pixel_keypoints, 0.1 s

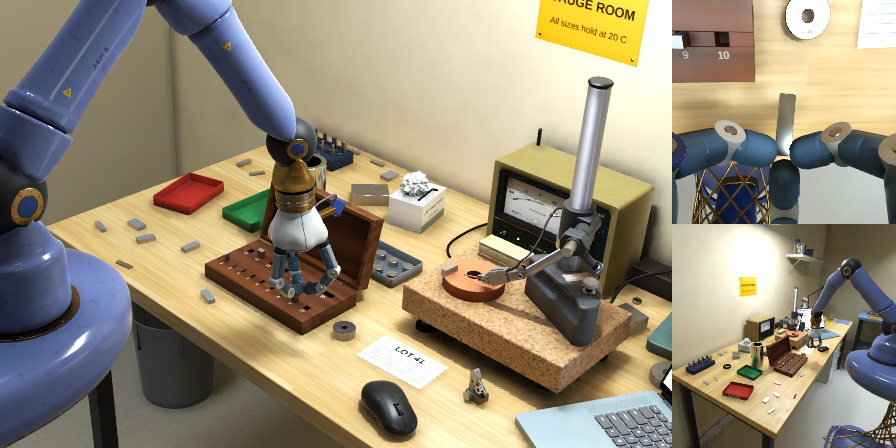R -53 107 1536, 5 91 42, 30 39 -87, 7, tips 0 -13 133, 10 7 133, -8 5 131. Base. Camera 942, 3 -87 -48

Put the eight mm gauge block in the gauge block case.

R456480511459582506467588510t500502499i498497498m499500500 B500500500
